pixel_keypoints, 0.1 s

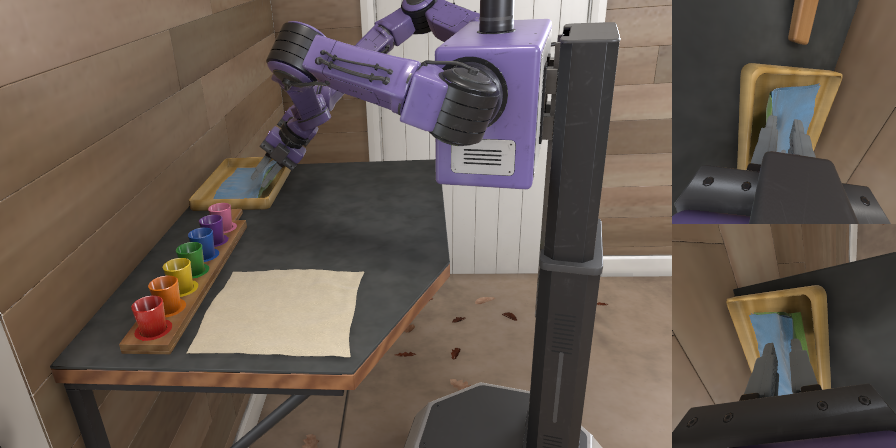R -158 -190 1577, -60 68 41, 79 59 17, 19. L -182 -112 1418, -60 68 42, -79 -59 -18, 19. Base. Camera 540, -8 -90 -42

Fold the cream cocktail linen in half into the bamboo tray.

R472330490442376492454388491 L458361490424411491438425491 B500500500
